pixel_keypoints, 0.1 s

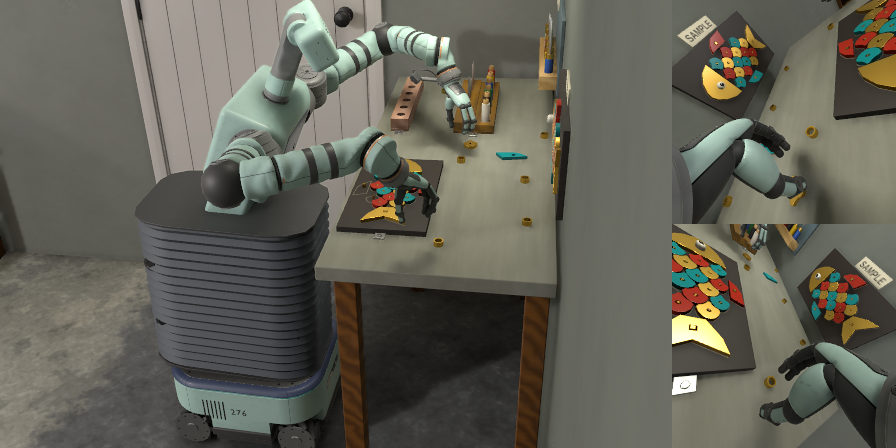R 162 -20 1653, 6 87 50, 89 -27 37, 44, tips 12 11 105, 18 68 105, 3 68 105. L 319 -252 2071, 6 87 50, -57 -38 73, 39, tips 13 -14 104, 18 -66 105, 3 -66 105. Base. Camera 897, -6 -87 -50

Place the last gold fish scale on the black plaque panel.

R576406500562492499590477501t500500500i500500500m500500500 L629297511621355512637367509t500501500i500500500m500500500 B500500500
